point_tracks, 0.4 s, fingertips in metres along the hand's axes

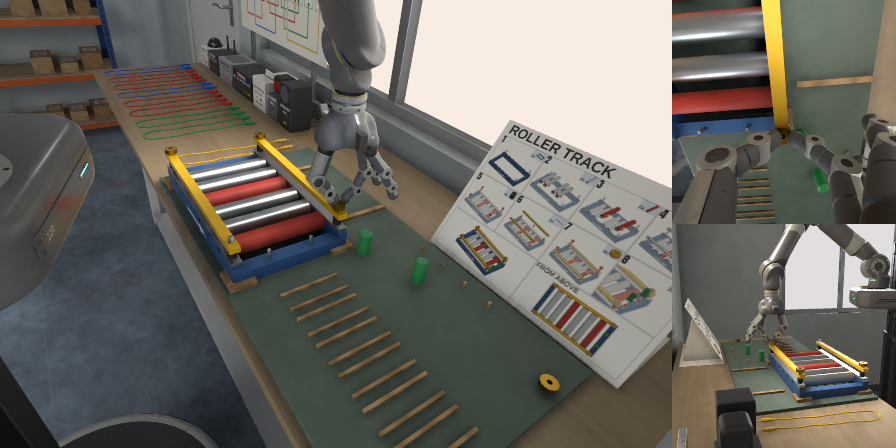R 8 -58 789, -8 81 59, 90 -20 39, 7, tips 0 -15 173, 30 104 172, 0 15 176, -30 105 171. Base. Camera 1363, 8 -81 -58
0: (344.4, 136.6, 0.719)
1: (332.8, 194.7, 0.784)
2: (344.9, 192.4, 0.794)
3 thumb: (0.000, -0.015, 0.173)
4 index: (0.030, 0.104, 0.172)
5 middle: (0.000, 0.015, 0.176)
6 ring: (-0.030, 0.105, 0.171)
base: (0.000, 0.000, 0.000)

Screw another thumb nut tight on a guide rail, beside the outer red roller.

0: (343.7, 139.7, 0.719)
1: (332.8, 197.6, 0.785)
2: (343.5, 195.4, 0.794)
3 thumb: (0.000, -0.019, 0.173)
4 index: (0.030, 0.112, 0.166)
5 middle: (0.000, 0.014, 0.175)
6 ring: (-0.030, 0.112, 0.166)
base: (0.000, 0.000, 0.001)
